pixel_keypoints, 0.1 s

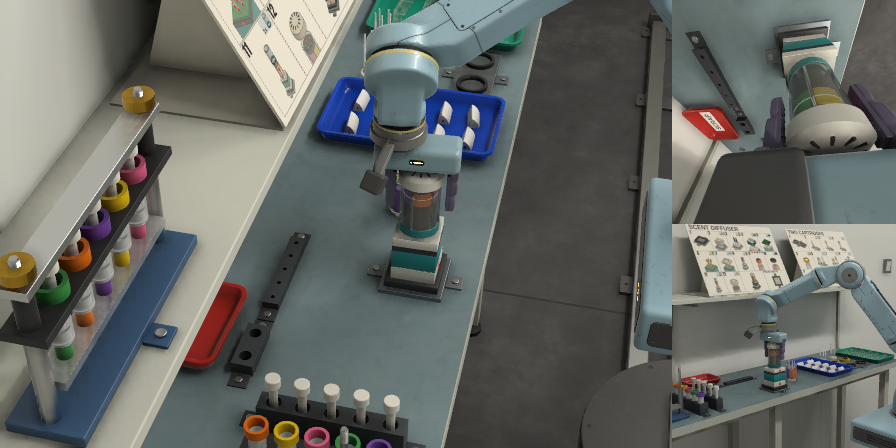R 76 -36 1414, 0 77 63, 99 9 -11, 63. Camera 1001, 0 -78 -63

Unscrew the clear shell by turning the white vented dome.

R567334506534436514593465498
